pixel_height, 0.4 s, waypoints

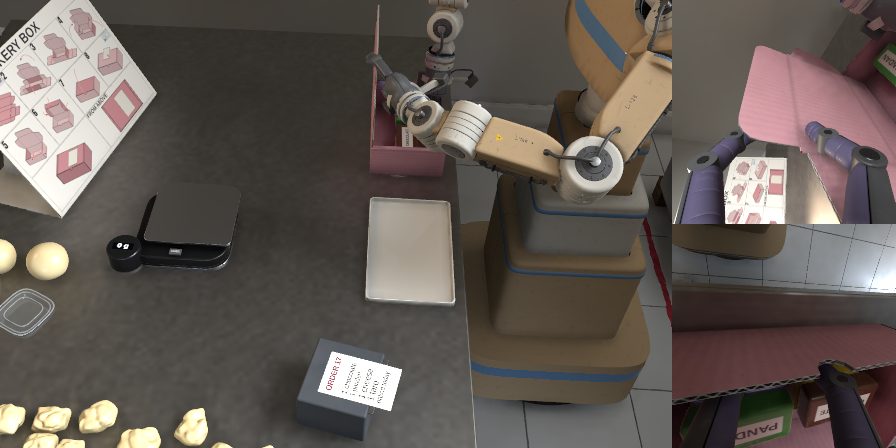R 218 1098 1334, -8 95 -30, -2 -30 -95, 0, tips 0 -1 142, 0 8 146. L 94 880 1238, -35 21 91, 41 91 -5, 42, tips 0 30 146, 0 -29 147. Base. Camera 1114, 1 72 69, 100 -2 0

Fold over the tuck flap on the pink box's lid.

R427132010501500500500t500519488i500462474 L381076230483510545501t500501500i500500500 B500500500
